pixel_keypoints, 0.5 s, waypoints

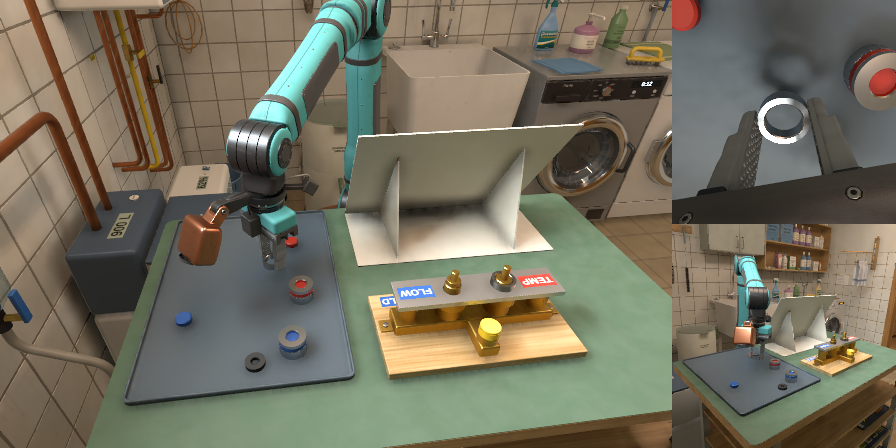R -120 63 789, 0 81 58, 68 43 -60, 36. Base. Camera 1392, 0 -82 -58

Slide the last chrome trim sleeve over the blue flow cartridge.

R543445342526530355551549358 B500500500
